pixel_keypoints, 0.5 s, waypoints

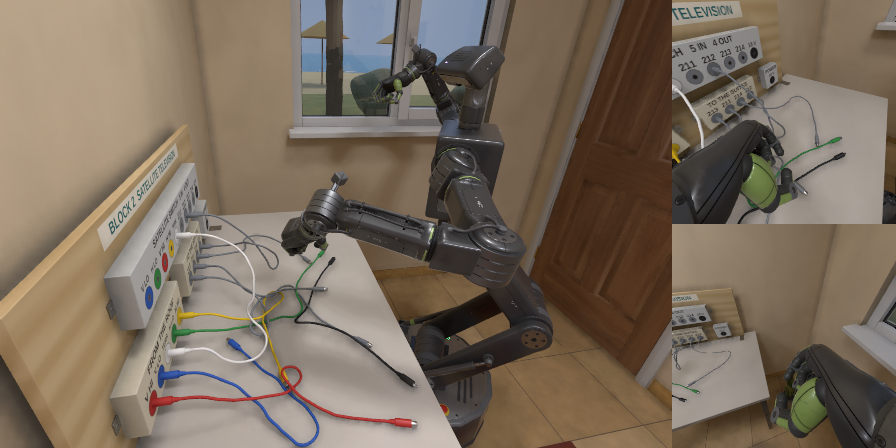R 181 -442 1256, -25 96 -10, -91 -20 36, 10, tips 17 29 106, 17 64 108, 6 43 74, -10 40 66, -22 39 60. L -59 55 825, 25 57 79, 89 18 -42, 10, tips 18 -29 107, 17 -65 108, 7 -43 74, -10 -40 66, -21 -39 59. Base. Camera 574, 3 -89 -45

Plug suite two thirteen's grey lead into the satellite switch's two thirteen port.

R555277500552321498542321502t500500500i500500500m500500499r500500500l500500500 L455521579480569542477562548t500500500i500500500m500500500r500500500l500500500 B500500500
